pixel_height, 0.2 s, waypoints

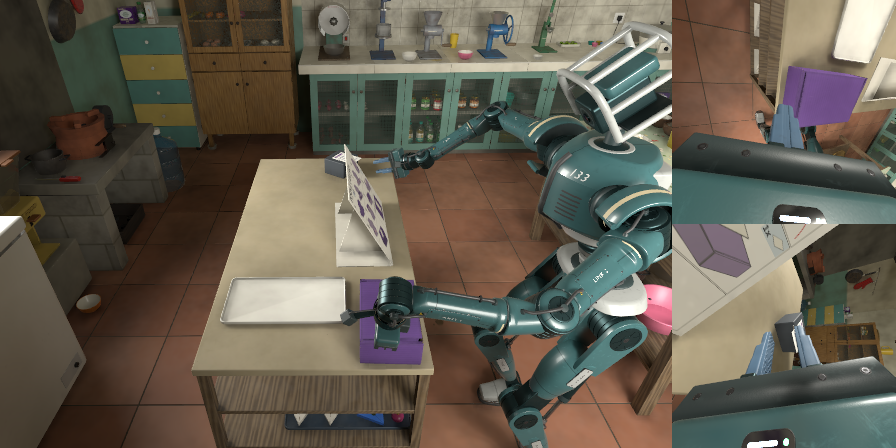R 160 838 1681, -81 37 46, -29 -93 23, 30. L 92 776 709, -5 92 38, 11 -37 92, 0. Base. Camera 980, -1 55 83, 100 1 0

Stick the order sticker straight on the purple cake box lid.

R377165141 L381336204 B496466507
